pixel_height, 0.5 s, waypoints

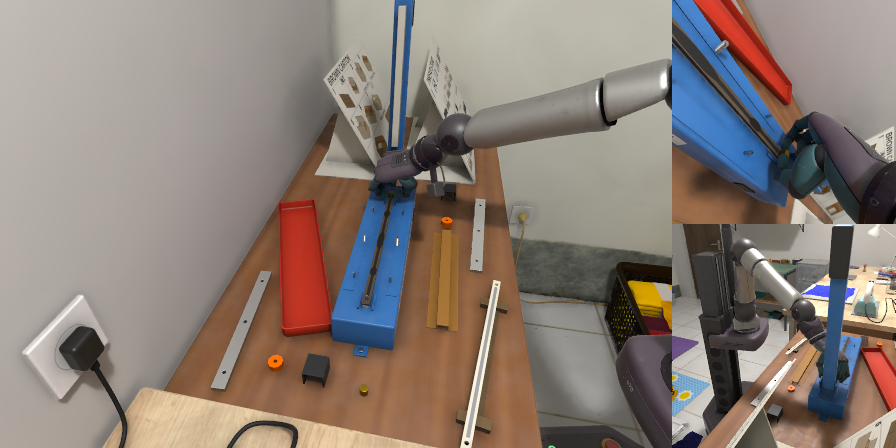R 104 525 819, 4 91 42, -98 -5 20, 1, tips 17 35 106, 19 57 110, 6 45 63, -10 43 57, -20 38 53. Base. Camera 596, -2 59 81, 100 4 0

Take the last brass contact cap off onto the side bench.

R390190083499500500499t504523485i506477480m500499501r500500499l501501500 B500500500
